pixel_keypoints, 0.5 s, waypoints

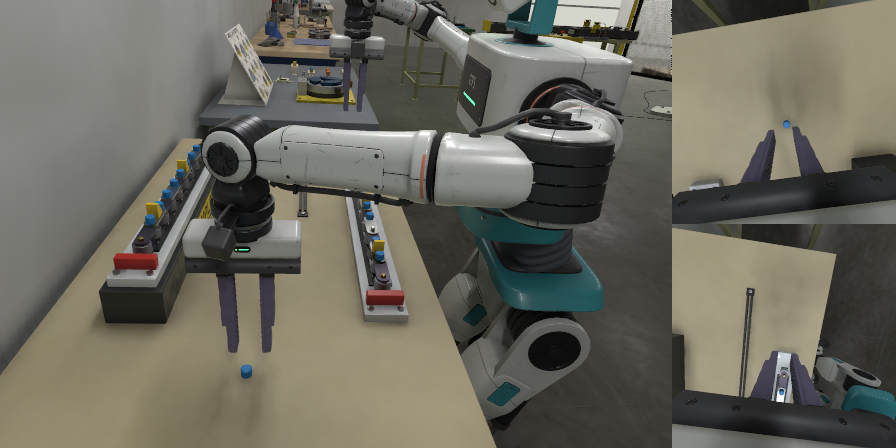R 42 -301 1211, -5 88 46, 100 3 6, 22. L -111 150 616, -4 88 47, -100 -1 -6, 31. Base. Camera 479, 5 -89 -46

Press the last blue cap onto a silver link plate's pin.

R519249500 L405578507389692503429692504 B500500500
